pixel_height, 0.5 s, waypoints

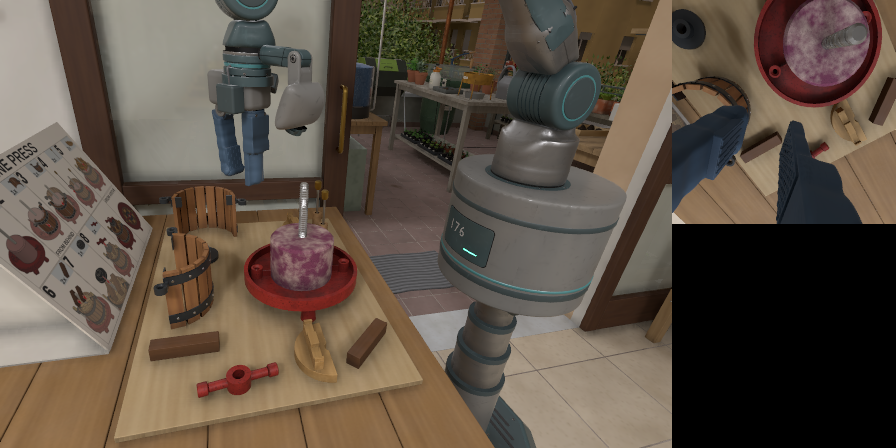R -117 201 561, 1 100 0, 84 -1 -54, 30. Base. Camera 466, 3 44 90, 100 -7 0

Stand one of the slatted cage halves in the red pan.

R213230156499414500500 B500500500
